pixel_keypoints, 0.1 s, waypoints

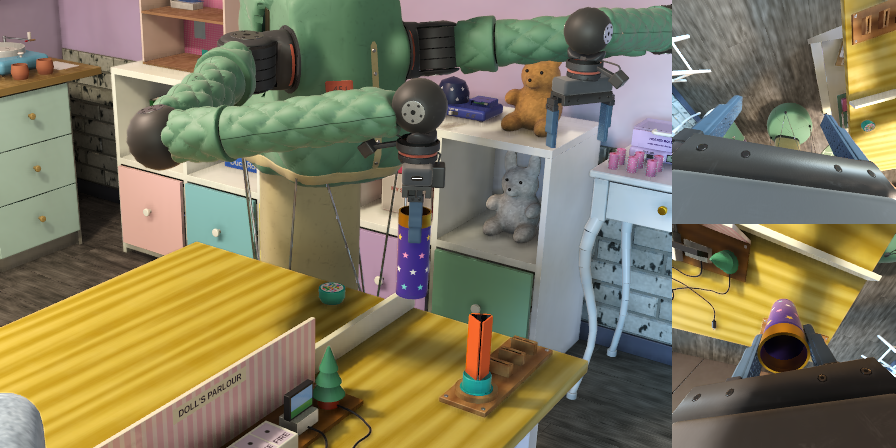R 131 7 1651, -1 93 36, 8 -36 93, 53. L 471 -168 1945, -1 93 36, -92 13 -37, 110. Base. Camera 873, 1 -93 -36

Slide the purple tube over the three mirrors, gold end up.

R623399472619517473617493471 L744280500711375500765365500 B500500500
